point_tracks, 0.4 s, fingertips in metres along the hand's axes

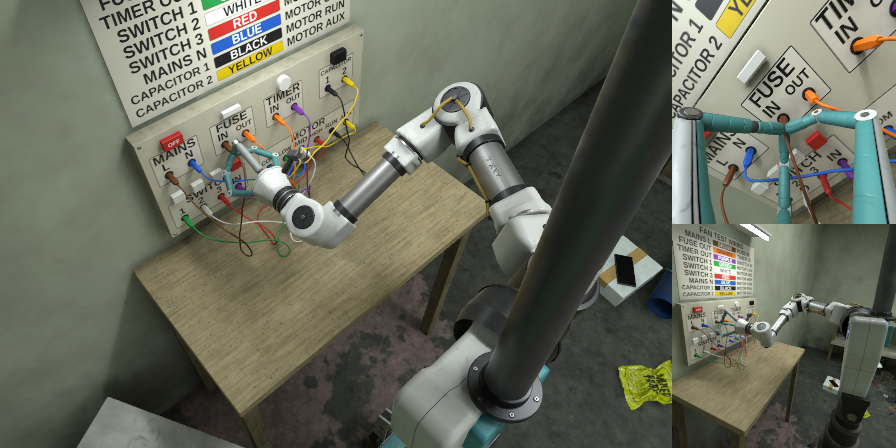R -239 -172 1108, -66 -58 47, 18 49 85, 3, tips 0 -5 164, 6 5 165, -9 6 167. Base. Camera 1036, 1 -60 -80
0: (258.5, 174.3, 1.051)
1: (224.5, 141.8, 1.098)
2: (228.3, 148.2, 1.117)
3 thumb: (0.000, -0.005, 0.164)
4 index: (0.006, 0.005, 0.165)
5 middle: (-0.009, 0.006, 0.167)
base: (0.000, 0.000, 0.000)

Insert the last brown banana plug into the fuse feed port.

0: (255.7, 171.8, 1.058)
1: (220.5, 136.6, 1.096)
2: (227.8, 148.8, 1.133)
3 thumb: (0.000, 0.014, 0.151)
4 index: (-0.019, -0.010, 0.147)
5 middle: (0.019, -0.010, 0.147)
